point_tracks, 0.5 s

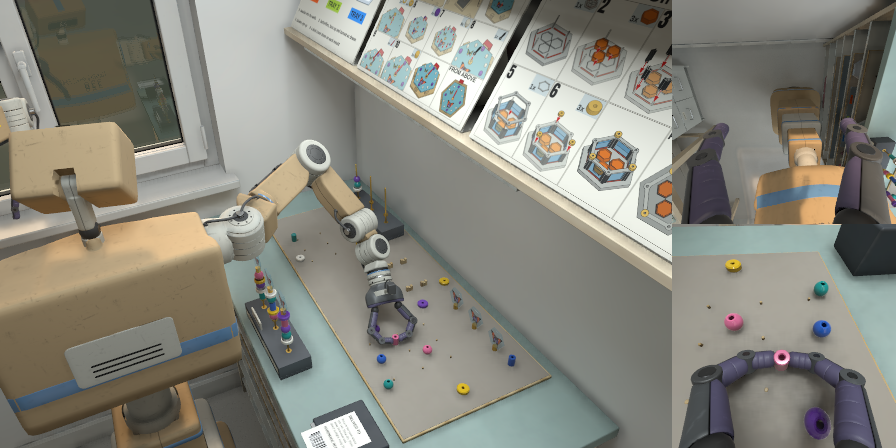R 142 287 1327, 22 94 -25, -97 17 -18, 9, tips 0 -16 129, 0 10 130. L -698 -44 1353, 5 83 55, 91 -27 32, 126, tips 0 75 146, 0 -74 147. Base. Camera 1001, -5 -83 -56
0: (382.6, 294.1, 1.357)
1: (400.5, 341.9, 1.330)
2: (388.8, 344.5, 1.325)
3: (0.000, -0.016, 0.129)
4: (0.000, 0.010, 0.130)
10: (30.5, 160.9, 1.287)
11: (79.6, 197.3, 1.377)
12: (15.0, 212.8, 1.330)
13: (0.000, 0.075, 0.146)
14: (0.000, -0.074, 0.147)
base: (0.000, 0.000, 0.000)

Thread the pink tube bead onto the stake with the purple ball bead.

0: (368.5, 265.5, 1.388)
1: (390.3, 309.5, 1.366)
2: (383.2, 312.2, 1.359)
4: (0.000, 0.008, 0.129)
10: (30.3, 160.8, 1.287)
11: (79.4, 197.3, 1.377)
12: (14.8, 212.8, 1.330)
